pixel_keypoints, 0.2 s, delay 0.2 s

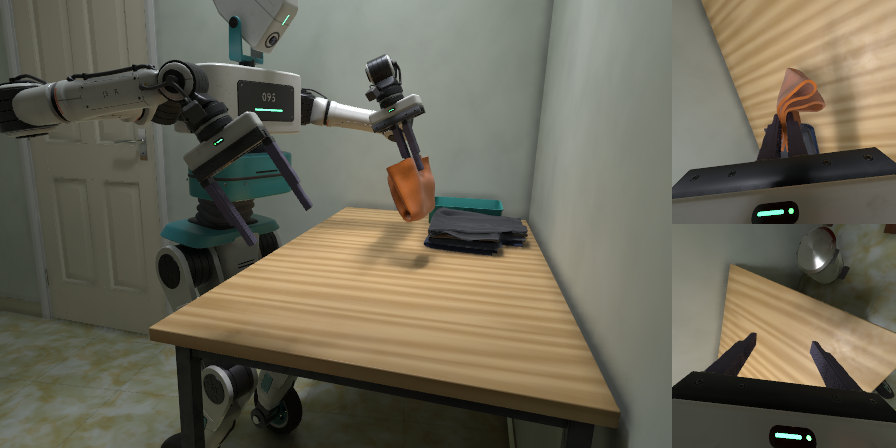R -96 -6 729, 54 83 14, -84 52 17, 100. L 200 -142 1118, 35 94 2, -82 29 49, 10. Base. Camera 1120, 2 -98 -22

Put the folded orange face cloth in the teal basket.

R399400500471464500411521500 L564346508576416506584411510 B500500500
